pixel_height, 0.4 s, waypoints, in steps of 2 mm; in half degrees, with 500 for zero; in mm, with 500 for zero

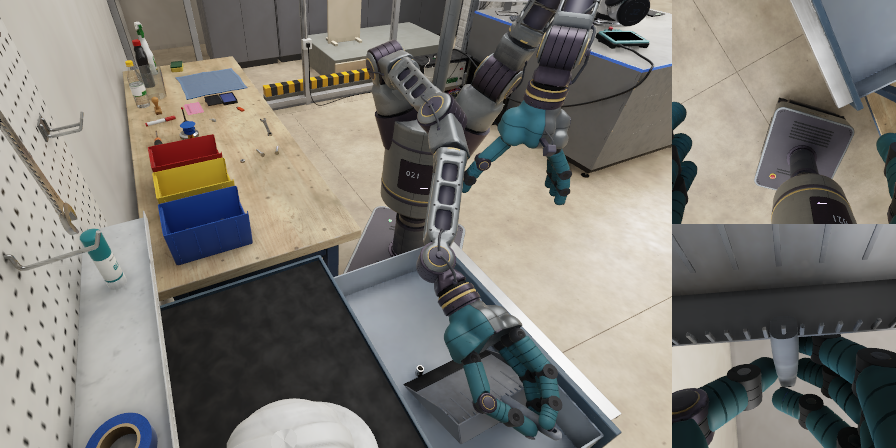R 374 758 304, 43 33 -84, 90 -7 43, 16, tips 0 -20 230, 37 11 234, 0 24 234, -37 -2 229. L 465 605 836, 0 100 0, -100 0 7, 202, tips 0 120 232, 37 -117 234, 0 -117 234, -37 -117 234. Camera 1741, 0 66 75, 100 0 0

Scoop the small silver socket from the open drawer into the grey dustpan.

R512410470518499509485t500519492i500491496m500477491r500500500
